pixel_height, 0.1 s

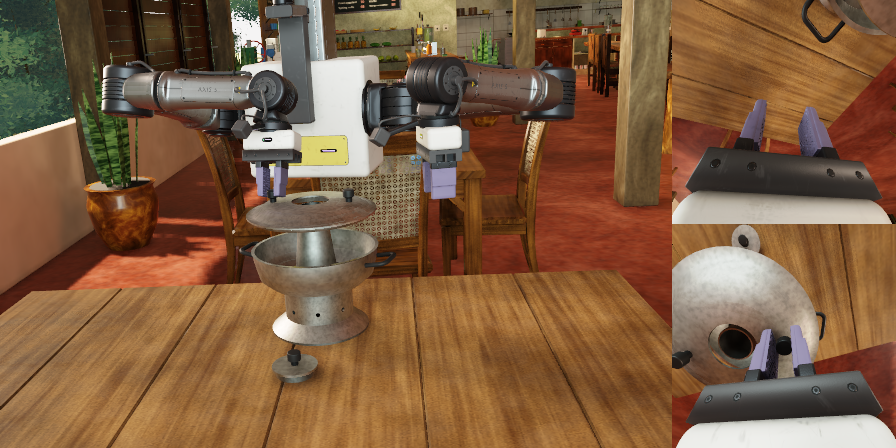R -133 267 1191, -8 95 -30, -97 0 25, 19. L 153 259 1093, 0 100 0, -10 0 99, 42. Base. Camera 526, -2 27 96, 100 7 0

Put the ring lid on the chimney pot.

R272198242500500500481 L438186267
